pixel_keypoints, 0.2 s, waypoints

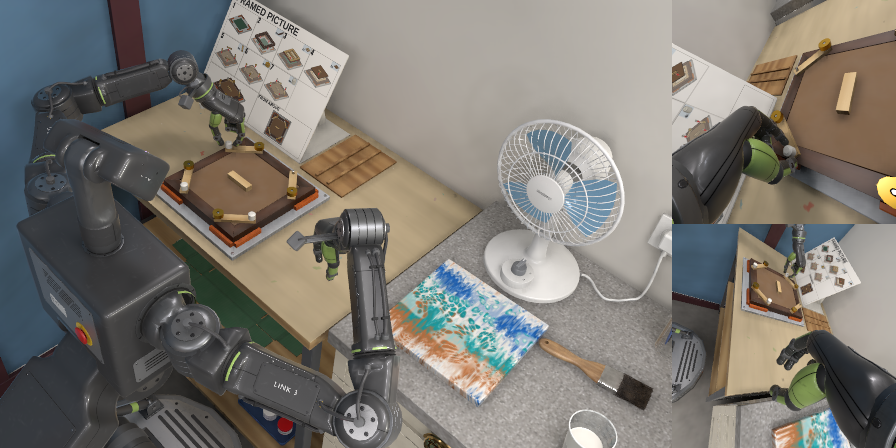R -17 77 1342, -8 71 70, -27 -69 67, 31, tips 15 24 124, 23 70 125, 6 70 125, -10 41 66, -21 39 59. L -268 -206 1790, -9 72 69, -100 -6 -8, 10, tips 16 -29 124, 16 -64 125, 6 -44 66, -10 -42 60, -22 -41 54. Base. Camera 1191, 8 -71 -70

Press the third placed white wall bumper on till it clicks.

R494491500493574500486545500t499500500i501500500m499500500r500499499l500500498 L393313498388373498397373497t499495500i500504500m500500508r500502506l501502506 B500500500
